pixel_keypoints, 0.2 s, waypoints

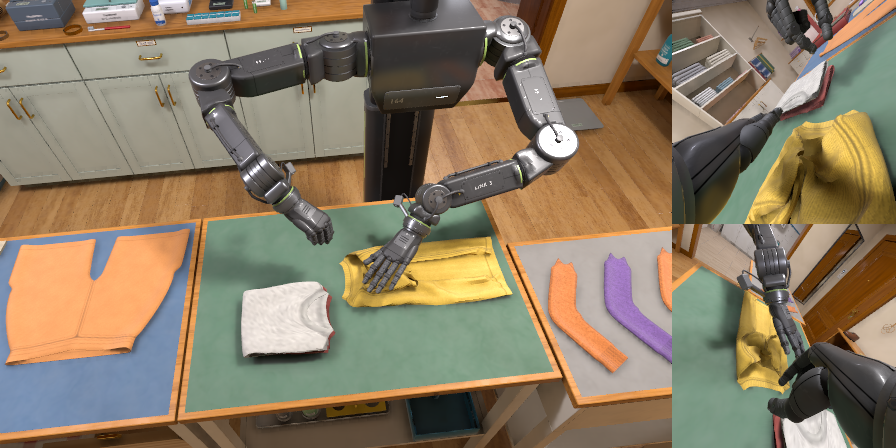R -35 32 997, 13 66 74, 89 26 -39, 10, tips 12 24 105, 13 55 105, 6 36 63, -8 34 56, -18 33 50. L 119 114 1022, -14 79 60, 63 -39 67, 23, tips 47 -87 62, 22 -120 81, 4 -125 91, -15 -122 82, -33 -103 71. Base. Camera 1695, -4 -64 -77

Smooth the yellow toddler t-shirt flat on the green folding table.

R474467514481519511493521512t500500500i500500500m500500499r500500500l500500500 L568516494561567498547580497t500500500i500500500m500496495r500500500l500500500 B500500500
